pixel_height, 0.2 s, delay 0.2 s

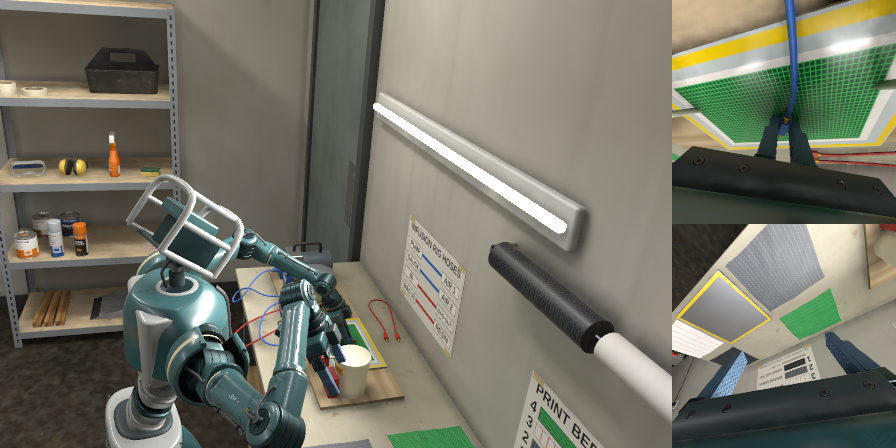R 61 810 1066, 47 88 -7, 13 1 99, 110. L 119 1098 1637, 41 91 -7, 17 -1 98, 16. Base. Camera 1137, 3 39 92, 100 -7 0

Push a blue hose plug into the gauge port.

R336372326 L346332058500500500484 B500500500
